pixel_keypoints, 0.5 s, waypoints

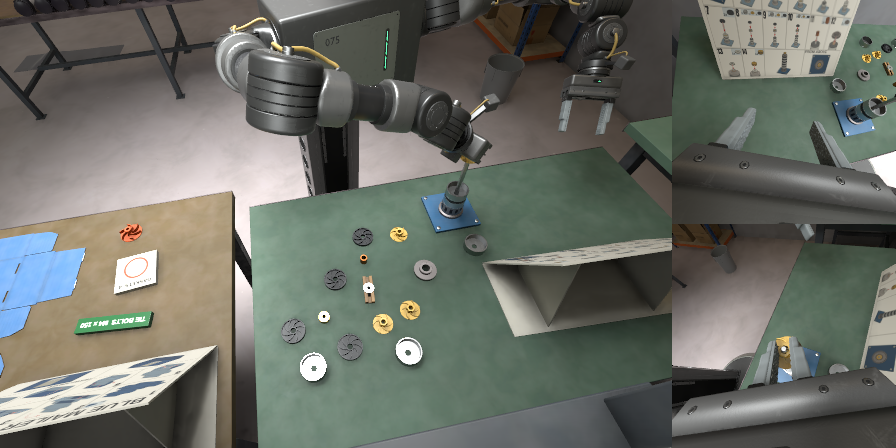R 318 -174 783, 58 2 82, 64 60 -48, 16. L 616 -239 841, -10 98 18, -98 -13 15, 76. Base. Camera 790, -5 -58 -81

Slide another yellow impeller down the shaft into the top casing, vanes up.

R611412590622420574629426585 L754281500 B500500500
